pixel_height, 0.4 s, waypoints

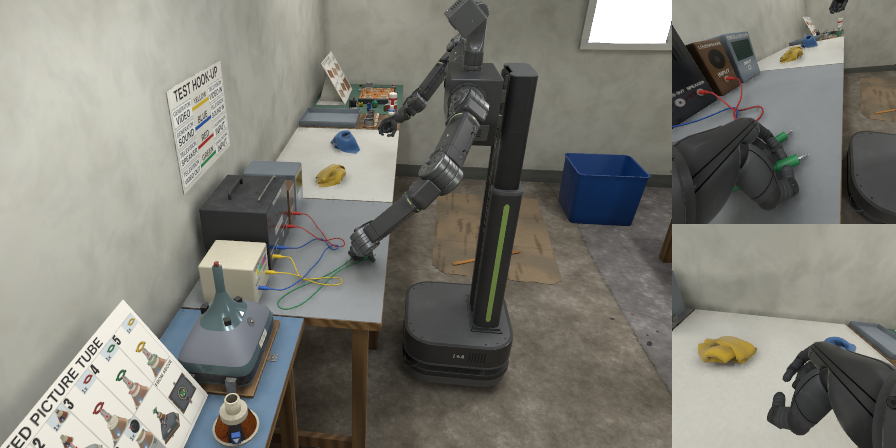R 209 749 2168, -29 88 -37, -79 0 61, 9, tips 15 24 91, 15 54 92, 6 37 62, -8 33 55, -18 32 51. L 98 912 1422, 39 88 27, 56 0 -83, 2, tips 15 -28 90, 16 -47 91, 6 -37 54, -8 -34 48, -18 -34 43. Base. Camera 911, -1 48 88, 100 1 0

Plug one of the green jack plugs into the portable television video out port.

R384136162499501500501i500500500m500500500r500500500l500500501 L368250029504481489498t500495498i501505498m500499499r500499499l500498500 B500500500
